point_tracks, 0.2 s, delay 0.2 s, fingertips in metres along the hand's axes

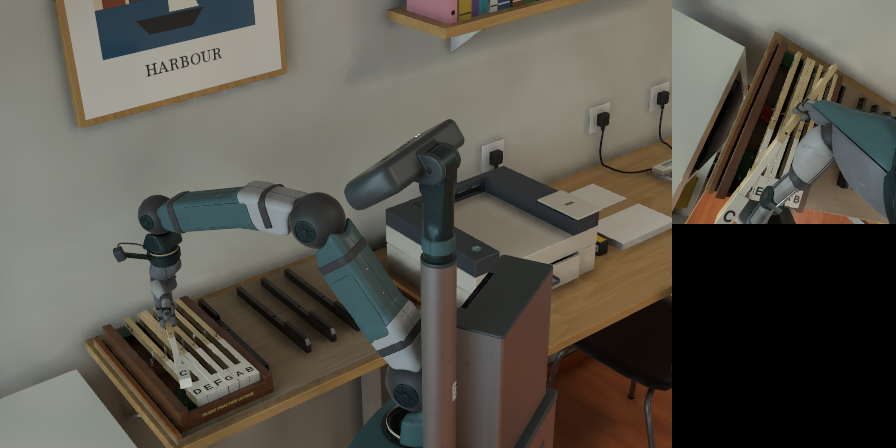R -336 205 1961, 19 97 -15, -16 18 97, 96, tips 15 -36 106, 23 130 107, 2 130 108. Base. Camera 1233, -5 -88 -47
0: (157.2, 267.0, 1.979)
1: (167.0, 323.1, 1.905)
2: (167.2, 327.9, 2.017)
3 thumb: (0.015, -0.036, 0.106)
4 index: (0.023, 0.130, 0.107)
5 middle: (0.002, 0.130, 0.108)
base: (0.000, 0.000, 0.000)

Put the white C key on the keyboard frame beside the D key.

0: (129.8, 278.4, 1.967)
1: (155.5, 331.0, 1.903)
2: (143.9, 338.5, 2.008)
4 index: (0.003, 0.127, 0.106)
5 middle: (0.022, 0.127, 0.108)
